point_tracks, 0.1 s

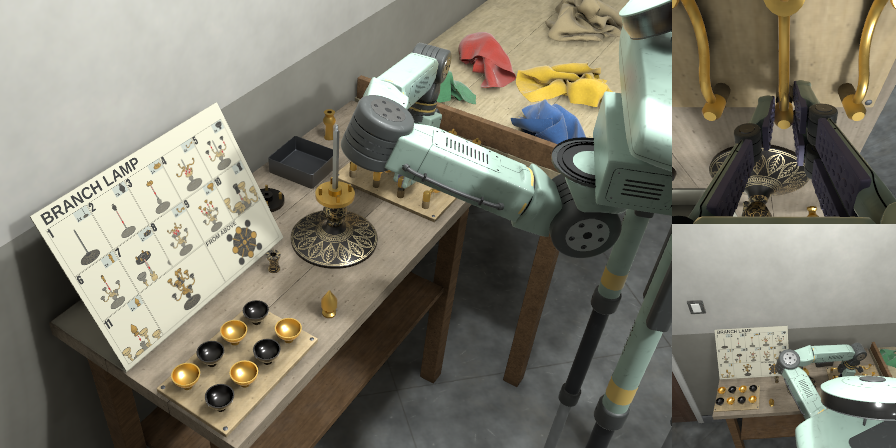R 146 -103 1577, -16 87 46, 82 38 -43, 15. Base. Camera 981, 2 -77 -64
0: (415.5, 121.8, 1.522)
1: (396.5, 171.8, 1.585)
2: (410.6, 177.5, 1.570)
base: (0.000, 0.000, 0.000)

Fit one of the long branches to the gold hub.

0: (414.4, 109.5, 1.501)
1: (397.3, 161.7, 1.561)
2: (408.3, 165.8, 1.551)
